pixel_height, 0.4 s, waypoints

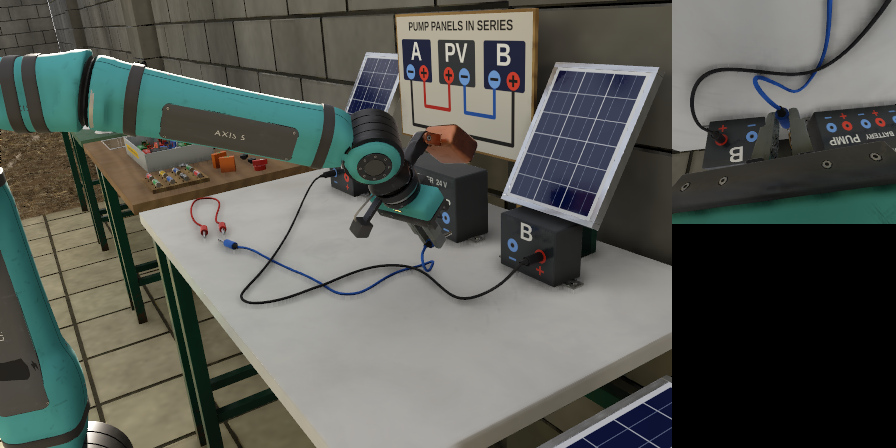R 121 383 908, 41 82 40, -69 -1 73, 15. Camera 459, -3 35 93, 100 10 0

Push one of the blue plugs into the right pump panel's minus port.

R478249059499528499486
